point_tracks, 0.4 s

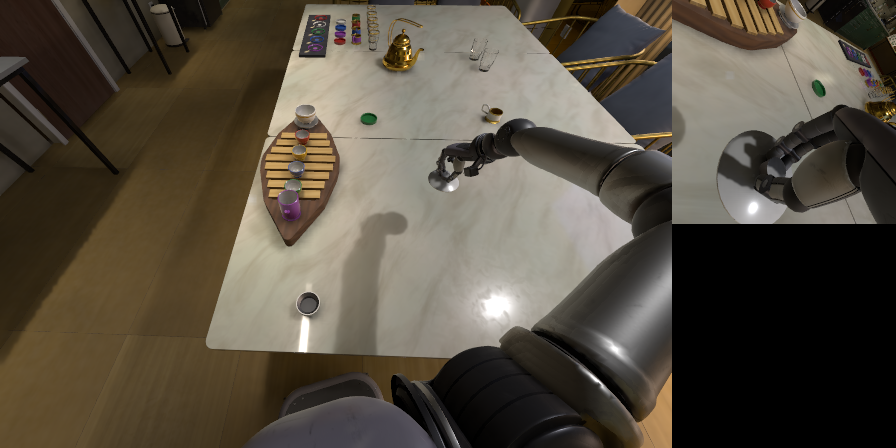R 289 -130 694, 0 57 82, -47 -73 51, 13, tips 13 24 105, 18 50 105, 4 51 105, -9 34 56. Base. Head -15 55. Camera 673, 0 -57 -82
0: (462.4, 135.4, 0.596)
1: (448.6, 177.9, 0.686)
2: (440.1, 169.9, 0.703)
3: (0.013, 0.024, 0.105)
4: (0.018, 0.050, 0.105)
5: (0.004, 0.051, 0.105)
6: (-0.009, 0.034, 0.056)
base: (0.000, 0.000, 0.000)
head: (-0.262, 0.958)

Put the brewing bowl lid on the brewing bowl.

0: (462.4, 135.4, 0.596)
1: (446.9, 176.2, 0.689)
2: (441.7, 171.5, 0.699)
3: (0.014, 0.034, 0.102)
4: (0.017, 0.045, 0.103)
5: (0.004, 0.048, 0.104)
base: (0.023, 0.093, -0.025)
